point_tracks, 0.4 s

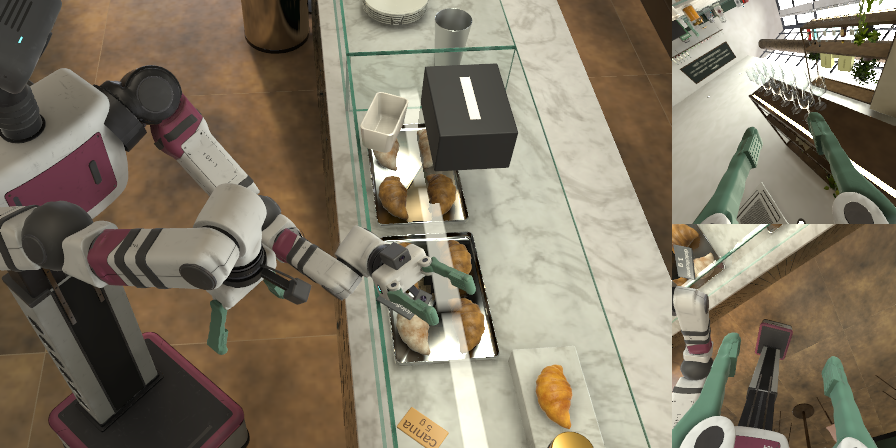R -120 123 1031, 0 62 79, -66 59 -47, 100. L 157 105 1082, 55 30 -78, 76 -56 32, 58. Camera 2220, 0 -62 -79
0: (238.1, 263.2, 0.936)
1: (277.4, 286.1, 1.059)
2: (214.5, 343.7, 1.003)
10: (394.3, 268.0, 1.176)
11: (465.1, 280.9, 1.095)
12: (425.8, 313.3, 1.069)

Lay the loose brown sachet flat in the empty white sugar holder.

0: (238.1, 263.1, 0.936)
1: (277.4, 285.9, 1.059)
2: (214.5, 343.5, 1.003)
10: (388.4, 302.9, 1.151)
11: (465.7, 335.4, 1.103)
12: (428.3, 366.7, 1.069)
